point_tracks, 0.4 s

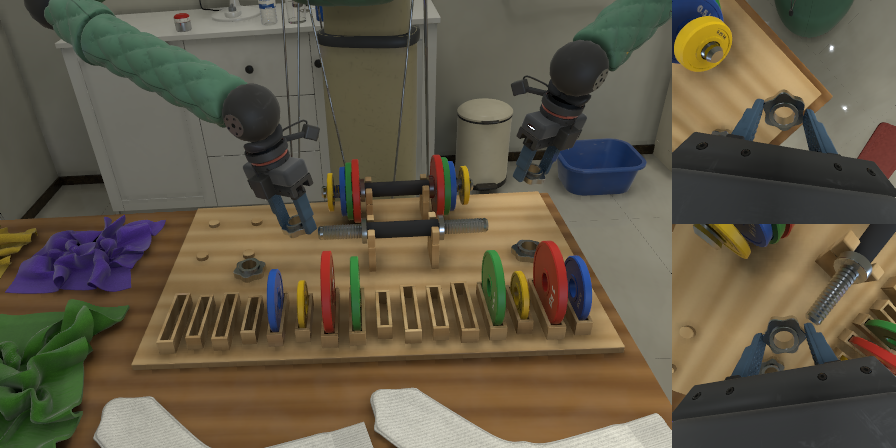R -68 -3 996, 30 81 51, 71 17 -68, 55. L 365 -100 1077, -13 73 67, 86 -25 44, 55. Camera 613, -7 -84 -54
0: (270.8, 161.3, 0.934)
1: (281.3, 217.8, 1.021)
2: (310.5, 225.1, 0.970)
10: (556.6, 114.0, 0.996)
11: (545.6, 165.1, 1.094)
12: (517.0, 173.6, 1.061)

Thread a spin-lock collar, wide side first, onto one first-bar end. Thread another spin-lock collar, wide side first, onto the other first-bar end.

0: (254.9, 137.9, 0.955)
1: (285.5, 192.2, 1.033)
2: (305.4, 191.9, 0.986)
10: (575.5, 95.8, 0.967)
11: (541.2, 142.0, 1.072)
12: (523.7, 149.3, 1.035)
